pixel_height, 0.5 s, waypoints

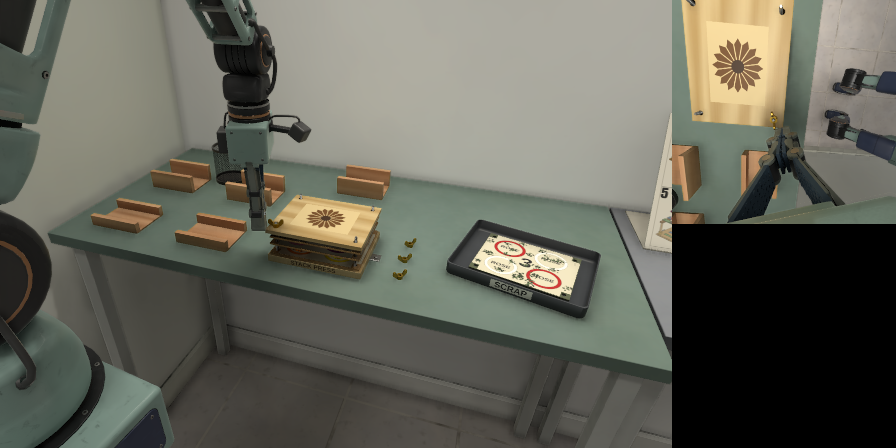R -131 389 676, 0 100 0, 3 0 -100, 0. Base. Camera 478, 1 51 86, 100 -1 0

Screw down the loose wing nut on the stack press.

R258219089500500500523 B500500500
